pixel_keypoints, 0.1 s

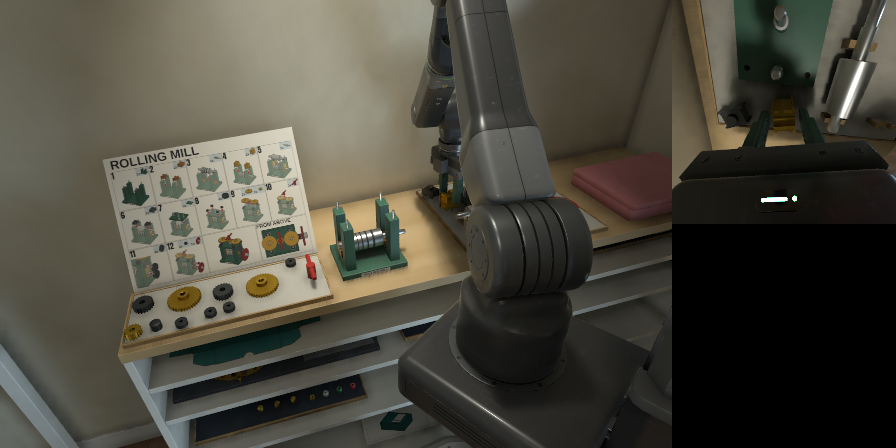R 292 -76 1120, 8 83 55, 44 47 -77, 41. Camera 629, -9 -83 -55

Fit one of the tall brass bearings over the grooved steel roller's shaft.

R615391500609452487614457514
